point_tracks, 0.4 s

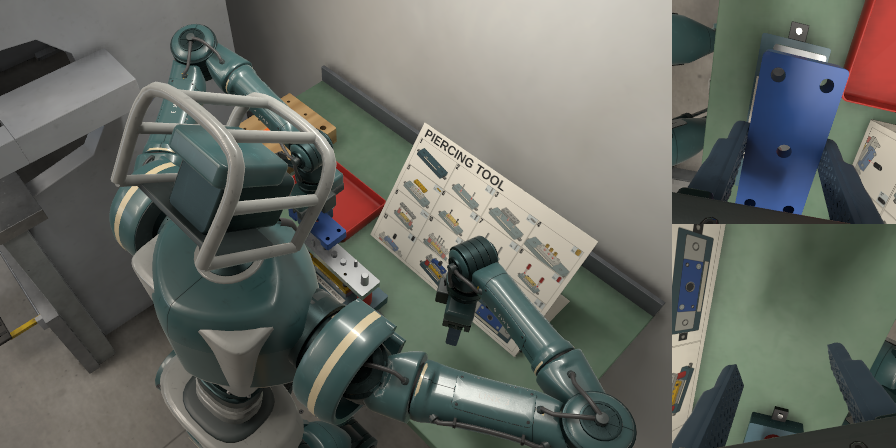R 222 180 1118, 3 60 80, -31 77 -56, 66. L -39 -8 1238, 1 59 81, 74 -55 39, 52. Base. Camera 1160, -2 -60 -80
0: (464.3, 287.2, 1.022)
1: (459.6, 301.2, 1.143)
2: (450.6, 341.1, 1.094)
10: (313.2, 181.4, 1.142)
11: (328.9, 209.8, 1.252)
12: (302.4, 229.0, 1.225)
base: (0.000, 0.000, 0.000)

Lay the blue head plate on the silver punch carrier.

0: (464.3, 287.4, 1.022)
1: (459.5, 301.2, 1.142)
2: (450.5, 341.2, 1.094)
10: (331.0, 202.0, 1.139)
11: (343.7, 230.0, 1.248)
12: (321.2, 247.1, 1.224)
